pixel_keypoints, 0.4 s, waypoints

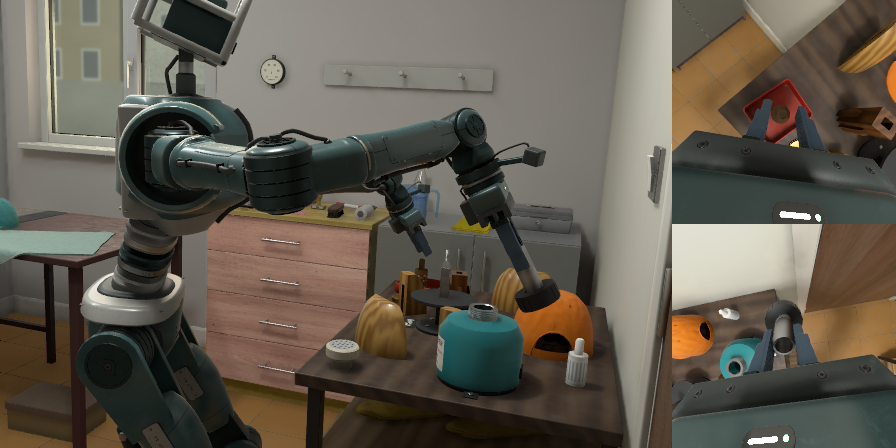R 274 52 1005, 44 90 5, -29 19 -94, 27. L 226 65 1748, 47 83 31, 29 18 -94, 34. Base. Camera 1284, 5 -98 -18

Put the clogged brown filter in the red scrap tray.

R648442500682548488682553512 L593417505616478505606473505 B500500500
